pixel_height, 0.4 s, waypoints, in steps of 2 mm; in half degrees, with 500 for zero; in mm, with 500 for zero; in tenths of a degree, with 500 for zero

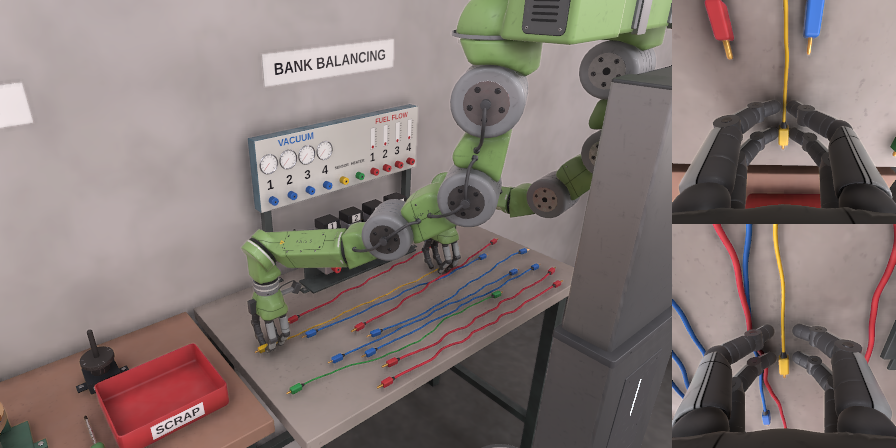R 293 794 1341, 0 100 0, -59 0 81, 19, tips 18 -18 146, 18 18 146, -18 18 146, -18 -18 146. L -176 793 997, 0 100 0, 59 0 -81, 5, tips 18 10 147, 18 -12 147, -18 -14 147, -18 13 147. Base. Camera 1590, -1 43 90, 100 3 0

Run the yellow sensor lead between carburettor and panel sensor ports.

R441264398500500500486t500507500i500492500m500492500r500507500 L271340398500500500495t500491499i500508499m500501500r500499500
